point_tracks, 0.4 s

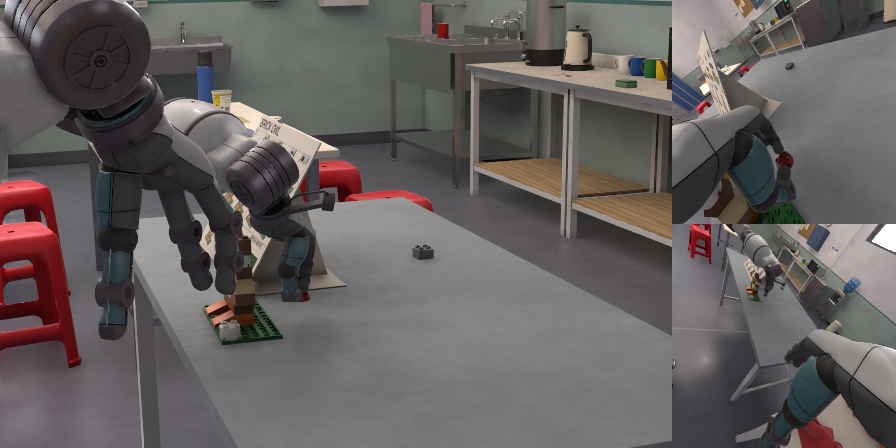R -143 58 928, 3 97 22, 43 -21 88, 119, tips 21 -14 152, 30 130 154, 6 130 155. L -62 119 1784, 2 97 23, -18 23 -96, 11, tips 24 -36 133, 26 -81 135, 8 -55 88. Base. Camera 554, -2 -98 -22
0: (154.9, 151.0, 0.902)
1: (113.6, 316.8, 0.867)
2: (207.7, 272.1, 0.989)
3: (0.021, -0.014, 0.152)
4: (0.030, 0.130, 0.154)
5: (0.006, 0.130, 0.155)
10: (294.2, 224.3, 1.757)
11: (294.1, 299.9, 1.769)
12: (298.2, 294.2, 1.799)
13: (0.024, -0.036, 0.133)
14: (0.026, -0.081, 0.135)
15: (0.008, -0.055, 0.088)
base: (0.000, 0.000, 0.000)

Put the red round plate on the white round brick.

0: (154.5, 151.1, 0.901)
1: (113.2, 317.0, 0.867)
2: (207.4, 272.3, 0.989)
10: (276.1, 218.3, 1.701)
11: (273.7, 294.8, 1.722)
12: (283.4, 292.1, 1.735)
13: (0.024, -0.043, 0.130)
14: (0.027, -0.074, 0.132)
15: (0.008, -0.055, 0.085)
